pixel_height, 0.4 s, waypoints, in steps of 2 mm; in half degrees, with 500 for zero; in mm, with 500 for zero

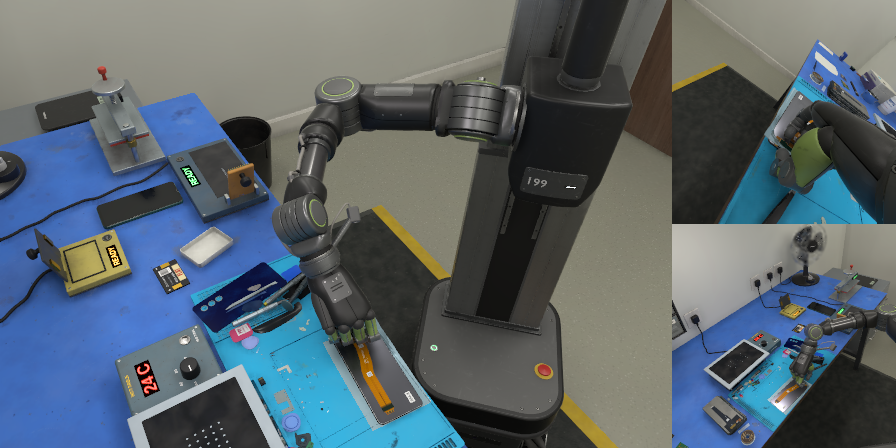R 33 733 520, 16 99 5, 46 -3 -89, 10, tips 19 33 97, 21 68 97, 6 50 71, -12 46 63, -26 44 58. Camera 1502, -1 69 73, 100 1 0

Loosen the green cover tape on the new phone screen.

R359331382500500500501t500499500i500501500m500500500r500500500l500500500
